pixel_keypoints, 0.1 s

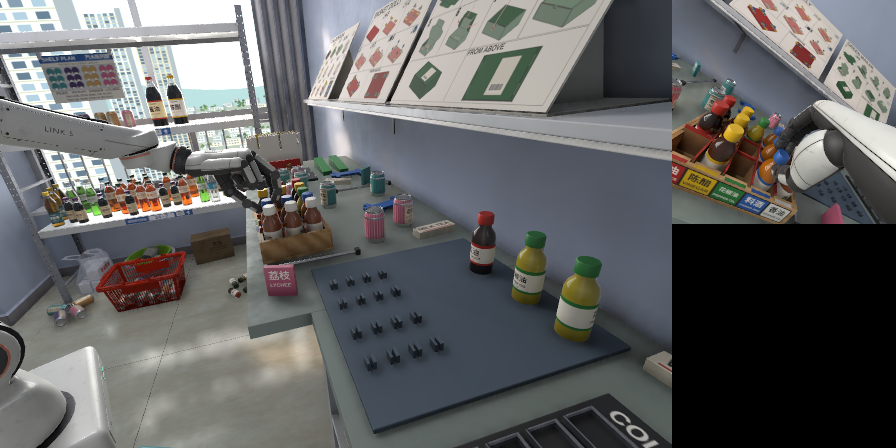R -180 -59 817, 53 73 43, 82 -57 -5, 27, tips 20 41 176, 33 88 178, 9 91 178, -15 61 80, -31 60 72. Base. Camera 1219, -8 -92 -39

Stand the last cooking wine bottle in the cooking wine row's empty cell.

R395396490417464491437443490t501493500i500509500m500506500r500498506l501498504
